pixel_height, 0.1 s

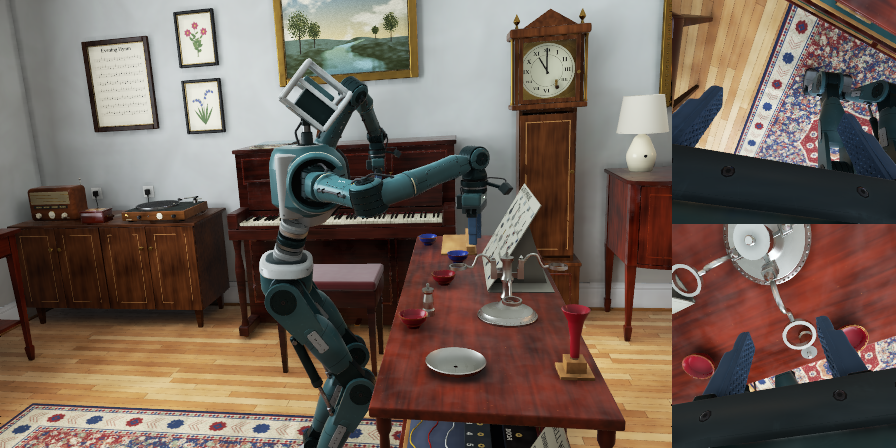R 345 370 1463, 0 100 1, -38 1 -93, 60. L 150 348 2269, 0 100 -1, -1 -1 -100, 110. Base. Camera 592, -1 21 98, 100 6 0

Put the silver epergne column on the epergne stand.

R452238215500521500500 L378187244 B500500500
